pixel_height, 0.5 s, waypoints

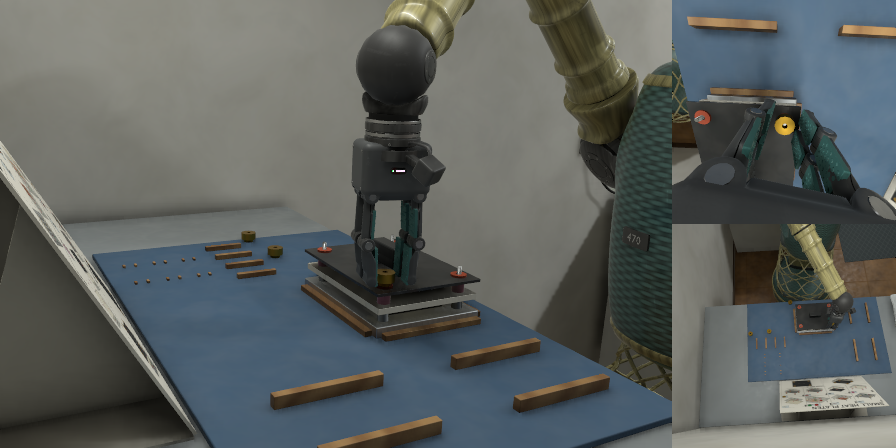R 68 251 805, 0 100 0, -97 0 -23, 34. Base. Camera 342, 1 24 97, 100 -3 0

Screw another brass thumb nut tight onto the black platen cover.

R383247111500501500499 B500500500
